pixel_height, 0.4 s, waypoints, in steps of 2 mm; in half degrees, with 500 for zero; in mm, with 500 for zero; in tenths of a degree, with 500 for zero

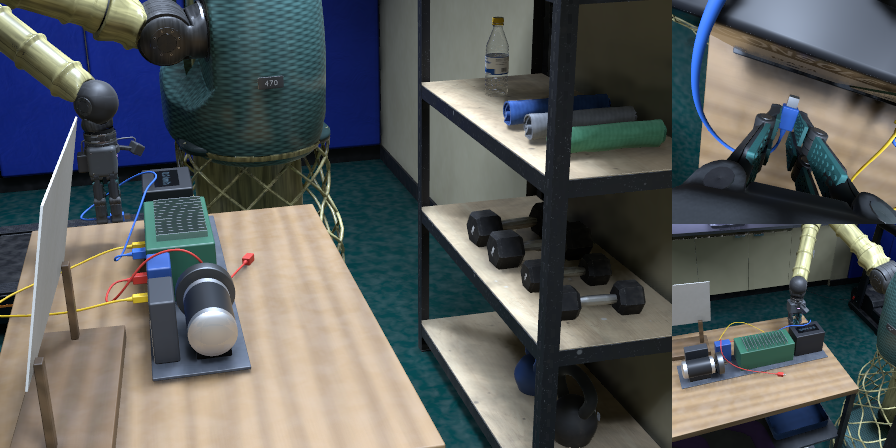R -485 658 1853, 0 100 0, 21 0 -98, 18. Base. Camera 1530, -1 35 94, 100 3 0

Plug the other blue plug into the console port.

R114212434500501500490 B500500500
